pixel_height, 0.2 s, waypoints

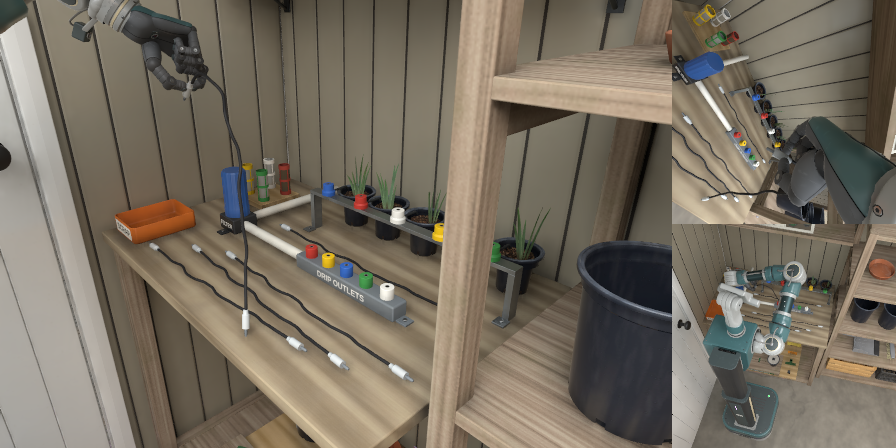R -240 128 821, 42 83 -38, 67 0 74, 0, tips 18 38 106, 18 58 109, 6 45 63, -10 43 56, -22 42 51. Base. Camera 480, -1 41 91, 100 2 0

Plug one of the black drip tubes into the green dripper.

R263104332491497489500t505528477i509468470m500500500r500500501l501499501 B501501500
